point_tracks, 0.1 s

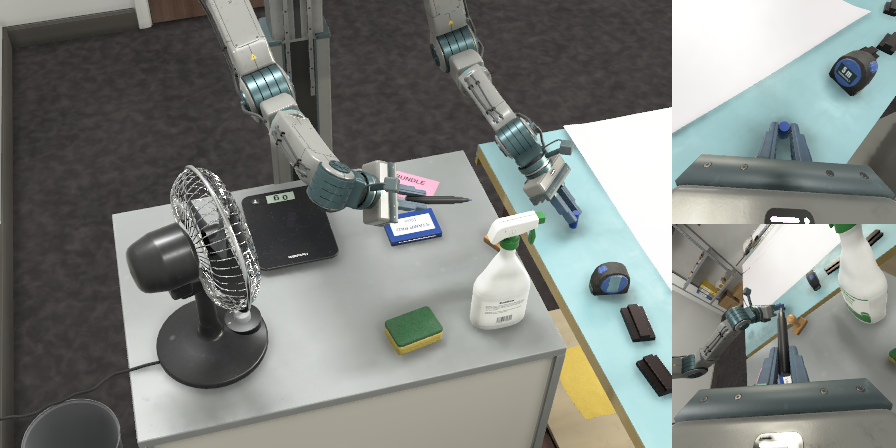R 155 -45 1731, 79 11 61, 2 98 -20, 14. L 504 -21 1967, 62 75 22, -53 61 -59, 16. Camera 2239, -2 -70 -71
0: (368.8, 191.0, 1.658)
1: (417.3, 190.3, 1.735)
2: (417.9, 208.2, 1.728)
10: (539.4, 169.7, 1.941)
11: (568.2, 218.1, 1.957)
12: (574.7, 207.8, 1.978)

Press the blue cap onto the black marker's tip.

0: (368.7, 190.9, 1.658)
1: (417.3, 194.0, 1.733)
2: (417.7, 204.4, 1.729)
10: (541.6, 156.9, 1.914)
11: (571.8, 204.0, 1.935)
12: (575.4, 198.3, 1.947)
